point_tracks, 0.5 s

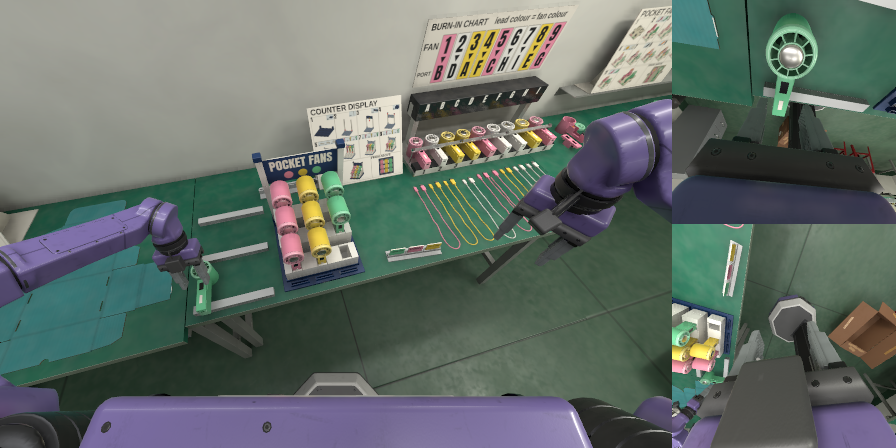R 330 35 452, 0 59 81, 71 57 -41, 64. L -382 154 693, 8 80 59, 97 -21 15, 46. Base. Head 0 54. Camera 761, 0 -58 -81
0: (572.5, 197.6, 0.355)
1: (498.4, 229.0, 0.470)
2: (546.2, 257.6, 0.435)
10: (174.1, 246.6, 0.623)
11: (206.7, 276.9, 0.698)
12: (181.4, 282.7, 0.688)
base: (0.000, 0.000, 0.000)
head: (0.000, 0.949)

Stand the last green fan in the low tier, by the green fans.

0: (572.9, 197.7, 0.355)
1: (498.7, 229.1, 0.470)
2: (546.5, 257.7, 0.435)
10: (174.7, 249.0, 0.632)
11: (206.8, 279.2, 0.705)
12: (181.7, 285.1, 0.696)
